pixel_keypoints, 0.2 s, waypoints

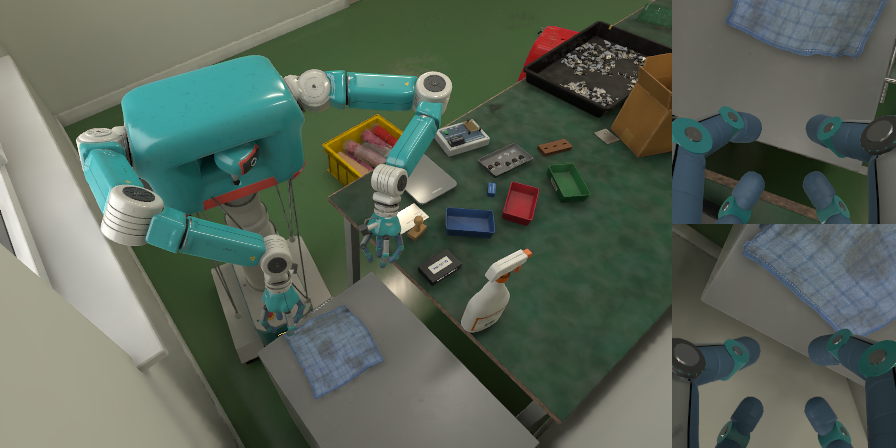R -126 243 1043, 3 82 57, 49 48 -73, 42, tips 0 -28 123, 28 0 123, 0 28 123, -28 0 123. L 117 90 1120, -6 92 38, -100 -3 -9, 39, tips 0 26 123, 27 0 123, 0 -27 123, -26 0 123. Camera 1756, -5 -62 -79

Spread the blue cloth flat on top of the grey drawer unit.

R446586487446631486457658478t500500500i500500500m500501500r500500500 L548486500531549500556550500t500500500i500500500m500500500r500500500
